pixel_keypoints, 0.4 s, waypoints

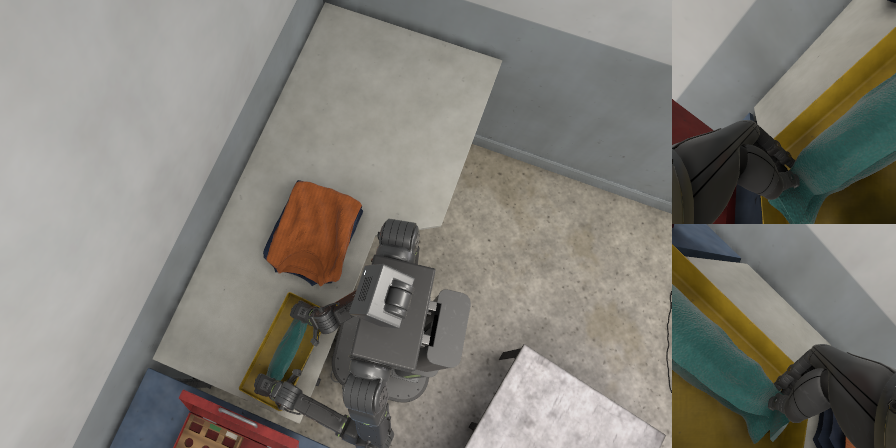R -125 329 1948, 0 27 96, -91 -39 11, 4, tips 14 27 104, 19 44 106, 4 44 106, -10 39 103, -24 40 91. L -234 541 1889, -2 31 95, 92 37 -11, 5, tips 13 -26 105, 19 -44 106, 3 -44 107, -11 -40 103, -23 -40 92. Base. Camera 2825, -3 -28 -96

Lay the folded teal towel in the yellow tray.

R462632503466638503462636503t505541475i495473484m500486492r500499499l500501500 L428730503434735503430732502t506457475i495528484m502516491r500502499l500500500
